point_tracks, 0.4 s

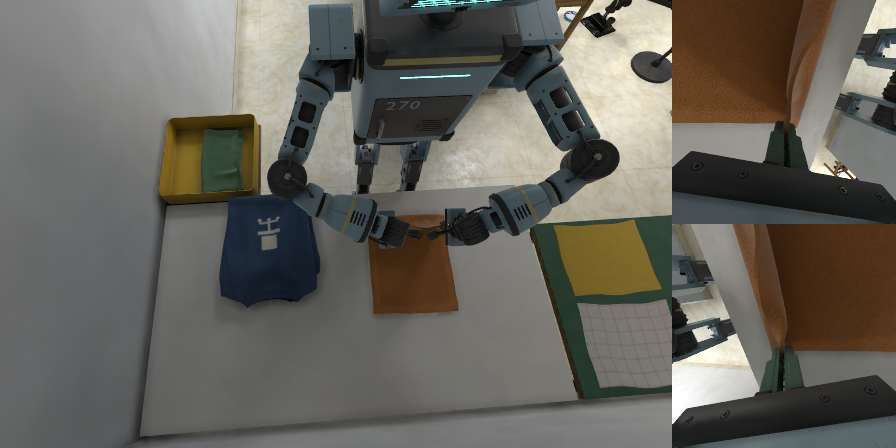R 148 11 1079, -3 -4 100, 5 100 4, 4. L 355 4 1082, -3 -4 100, -4 -100 -4, 3. Base. Camera 1114, 1 -35 -94
0: (386.6, 228.5, 0.959)
1: (379.8, 222.6, 1.078)
2: (380.1, 230.0, 1.079)
10: (457.5, 226.2, 0.963)
11: (442.8, 220.9, 1.082)
12: (443.0, 227.8, 1.083)
base: (0.000, 0.000, 0.000)

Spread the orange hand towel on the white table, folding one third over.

0: (386.6, 245.4, 0.971)
1: (379.9, 234.2, 1.088)
2: (380.0, 240.1, 1.091)
10: (456.6, 243.9, 0.975)
11: (442.3, 232.6, 1.092)
12: (442.2, 238.9, 1.095)
